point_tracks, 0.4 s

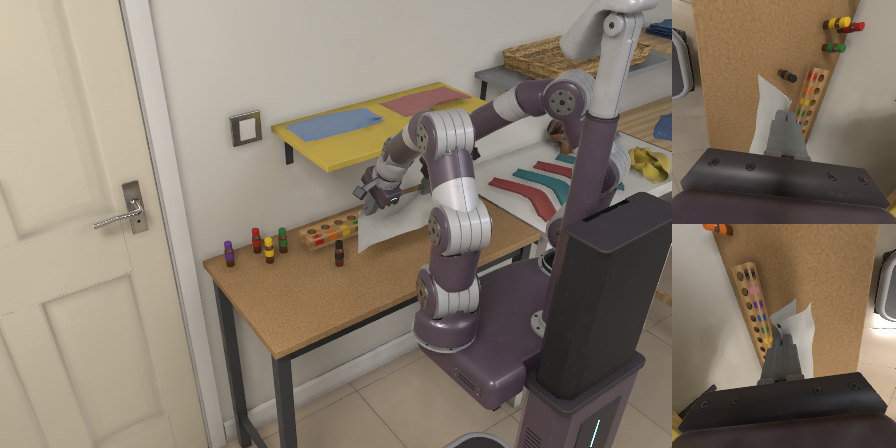R 236 -94 1618, -25 54 81, 49 79 -37, 2. L 85 -38 1537, -24 54 81, -50 -78 37, 2. Base. Camera 1027, -2 -84 -54
0: (442.3, 159.2, 1.521)
1: (422.3, 184.2, 1.622)
2: (426.8, 190.6, 1.614)
10: (383.7, 179.2, 1.440)
11: (366.8, 204.3, 1.541)
12: (371.3, 211.1, 1.533)
base: (0.000, 0.000, 0.000)

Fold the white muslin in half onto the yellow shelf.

0: (443.6, 144.3, 1.499)
1: (423.4, 170.9, 1.599)
2: (427.6, 176.7, 1.592)
10: (384.3, 163.5, 1.418)
11: (367.2, 190.3, 1.519)
12: (371.4, 196.6, 1.511)
